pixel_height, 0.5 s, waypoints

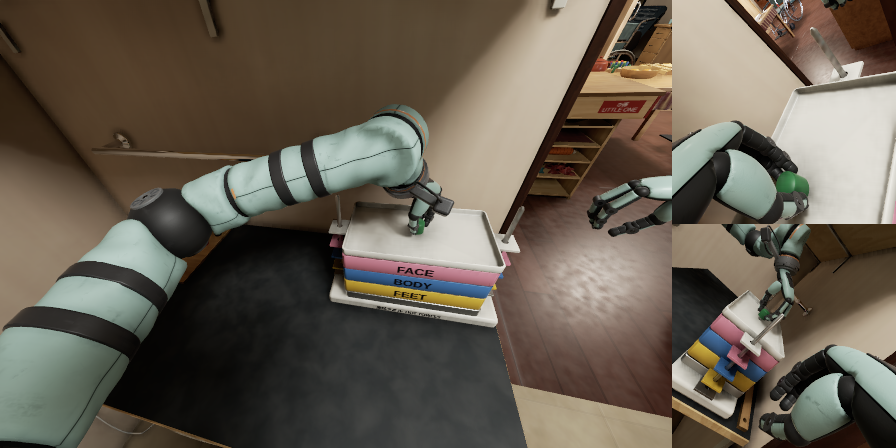R 418 287 299, -32 94 13, -84 -35 42, 14, tips 13 26 105, 18 53 105, 3 53 105. L 129 296 337, 0 100 0, -69 0 -72, 17, tips 12 -25 104, 18 -54 105, 4 -55 105. Base. Head 14 24. Camera 484, -5 64 76, 100 7 0

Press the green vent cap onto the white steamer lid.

R607225197500500500501t500500500i500500500m500501499 L418227180500500500485t500489497i499504499m500506498 B500500500 E499501
